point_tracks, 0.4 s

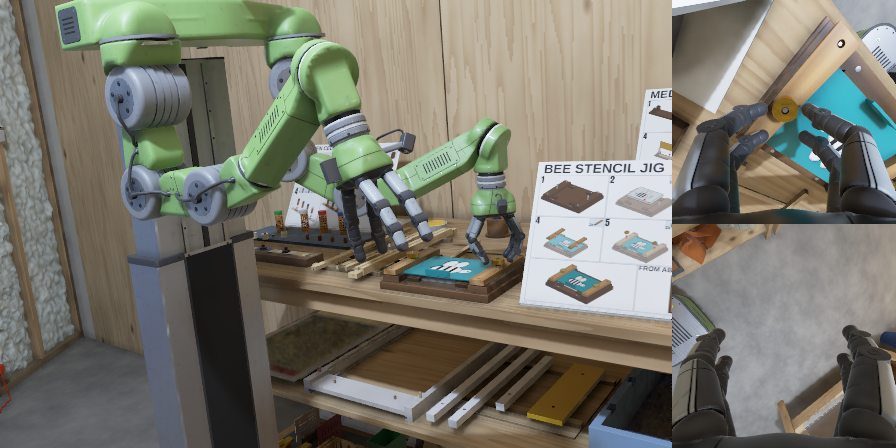R 73 26 899, 35 93 -3, 31 -15 -94, 126, tips 18 -74 147, 18 74 147, -18 74 147, -18 -74 147. L 348 68 1442, 11 97 20, -99 10 3, 37, tips 19 27 147, 18 -26 147, -18 -26 147, -18 26 146. Base. Camera 461, -10 -97 -20
0: (357.6, 160.0, 0.902)
1: (369.7, 248.4, 0.967)
2: (411.6, 235.5, 0.830)
3: (0.018, -0.074, 0.147)
4: (0.018, 0.074, 0.147)
5: (-0.018, 0.074, 0.147)
6: (-0.018, -0.074, 0.147)
10: (491.7, 200.1, 1.418)
11: (481.9, 255.5, 1.443)
12: (508.0, 252.9, 1.441)
13: (0.019, 0.027, 0.147)
14: (0.018, -0.026, 0.147)
15: (-0.018, -0.026, 0.147)
16: (-0.018, 0.026, 0.146)
base: (0.000, 0.000, 0.000)

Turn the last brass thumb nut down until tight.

0: (357.7, 160.0, 0.902)
1: (369.8, 248.4, 0.967)
2: (411.7, 235.5, 0.830)
10: (486.1, 202.2, 1.413)
11: (482.2, 259.8, 1.418)
12: (496.5, 253.1, 1.457)
